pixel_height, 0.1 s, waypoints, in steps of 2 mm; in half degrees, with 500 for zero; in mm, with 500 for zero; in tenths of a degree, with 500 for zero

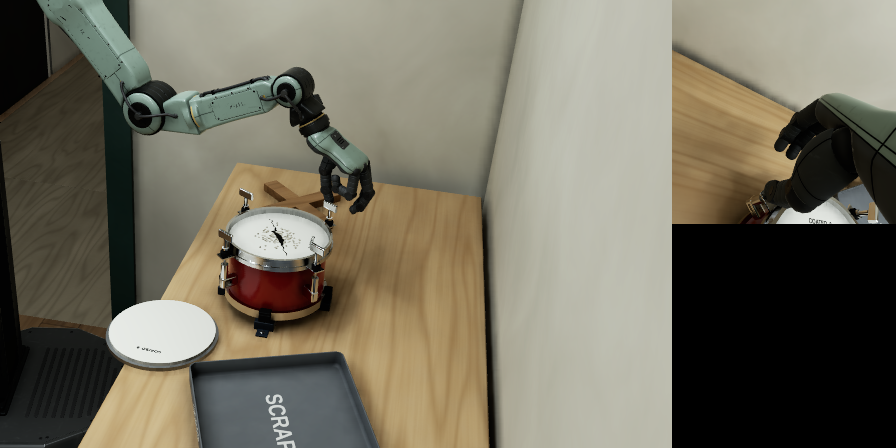R 93 847 1618, 0 100 0, 92 -1 -39, 40, tips 19 26 149, 31 85 150, 8 86 150, -14 49 79. Base. Camera 1848, 5 49 87, 100 -9 0

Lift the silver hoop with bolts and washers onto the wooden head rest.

R341189513500500500499t500500500r500500500 B500500500
